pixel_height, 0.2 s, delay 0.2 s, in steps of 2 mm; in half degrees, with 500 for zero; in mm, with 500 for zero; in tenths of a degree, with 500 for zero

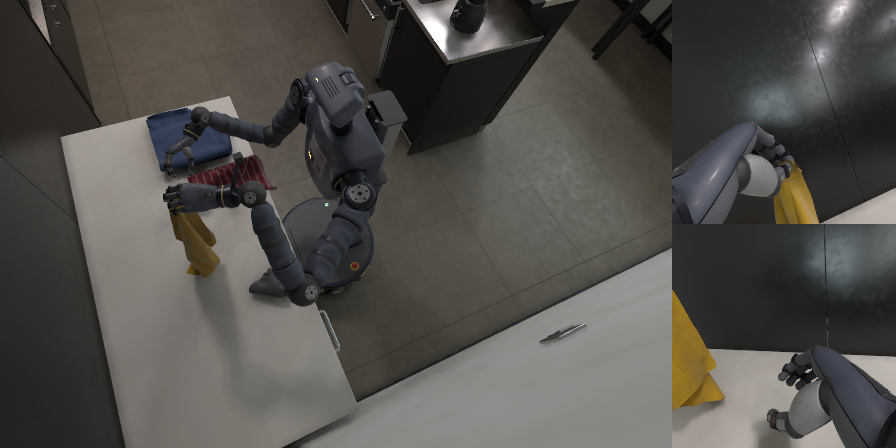R -421 1298 772, 15 62 -77, -88 -26 -39, 40, tips 15 19 125, 21 74 125, 4 75 125, -12 75 121, -28 77 109. L -329 989 515, -73 67 15, 68 67 30, 0, tips 15 -50 120, 22 -59 126, 5 -57 125, -13 -52 122, -28 -54 109. Base. Camera 2252, 10 90 42, 99 -11 0

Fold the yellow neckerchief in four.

R181173478498499499501t500500500i500500500m500500500r499500500l500500500 L173195632500505499501t505471482i497525488m500512494r500500500l500499500 B500500500
